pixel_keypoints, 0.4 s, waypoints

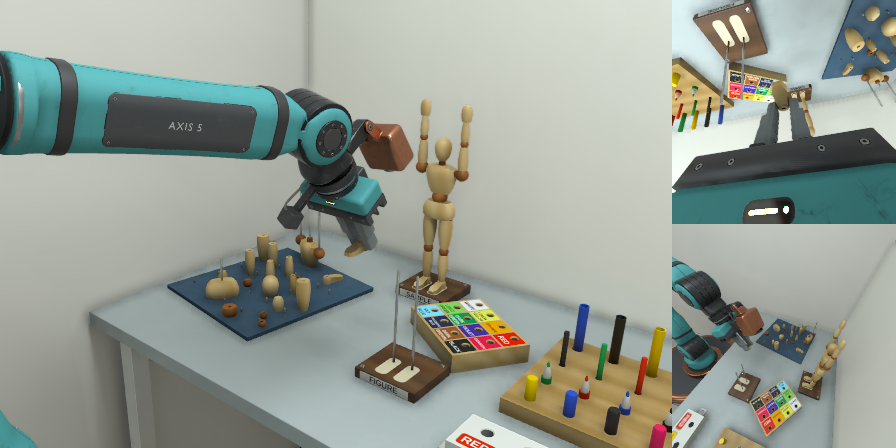R 40 21 1009, 32 64 70, -78 -23 58, 17. Camera 577, 2 -94 -34

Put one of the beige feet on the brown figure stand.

R554453446583541453572536445
